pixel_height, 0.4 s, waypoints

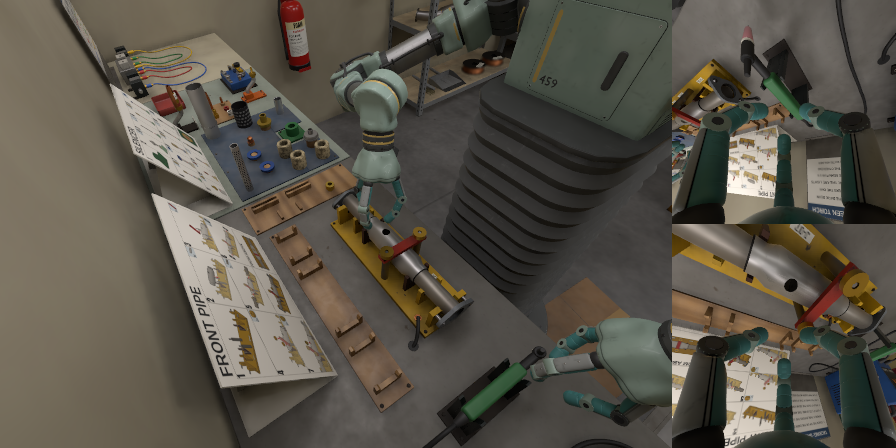R 45 522 453, -6 93 -36, 54 -28 -80, 42, tips 0 -29 146, 25 15 146, -25 15 146. L 275 499 127, -37 92 9, 45 27 -85, 42, tips 0 29 147, 25 -14 147, -25 -14 147. Base. Camera 687, -5 76 64, 100 7 0

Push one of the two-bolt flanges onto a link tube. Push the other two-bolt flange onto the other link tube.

R342176141493493471499t500500500i499500500m500500500 L484308152536504488501t500500500i500500500m500500500 B500500500
